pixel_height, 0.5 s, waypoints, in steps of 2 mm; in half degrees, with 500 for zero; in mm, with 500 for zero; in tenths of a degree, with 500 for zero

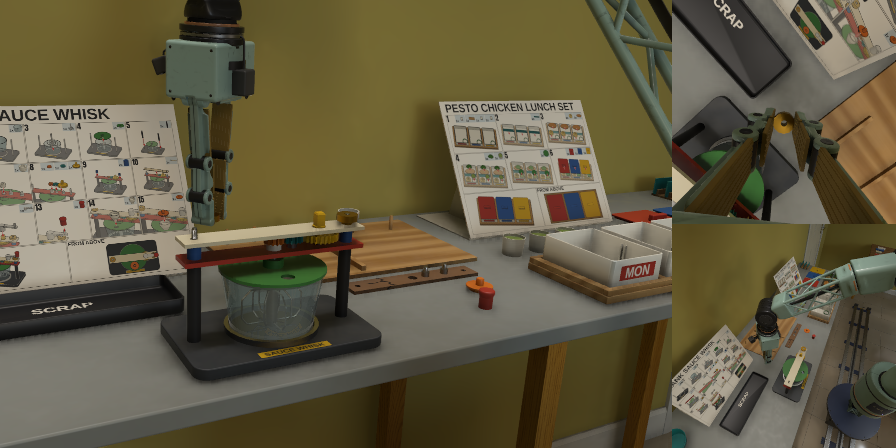R -173 292 1071, -1 100 1, 33 -1 94, 27. Base. Camera 1303, 2 28 96, 100 -6 0

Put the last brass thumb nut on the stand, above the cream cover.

R206193521500417499473 B500500500
